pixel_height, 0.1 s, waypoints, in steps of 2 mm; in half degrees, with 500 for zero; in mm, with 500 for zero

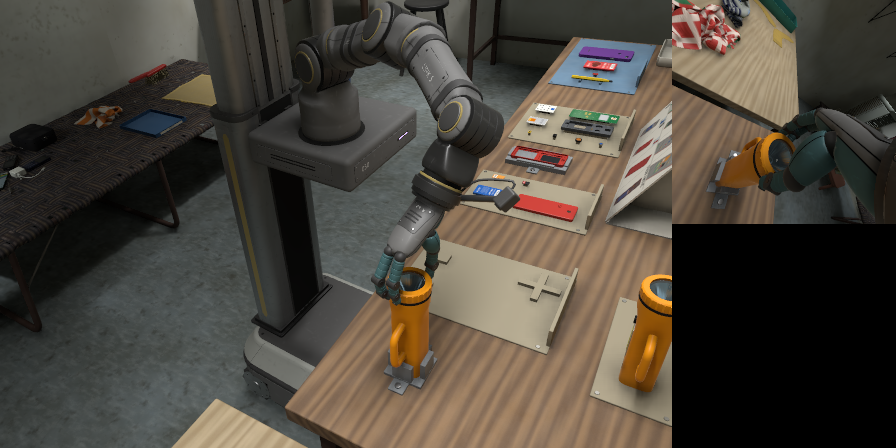R 57 507 549, 0 100 0, -83 0 -56, 52, tips 11 6 105, 21 70 105, 6 72 105. Camera 1460, -5 59 81, 100 8 0

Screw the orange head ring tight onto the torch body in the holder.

R410282477500489500485t505529495i498486498m499485497
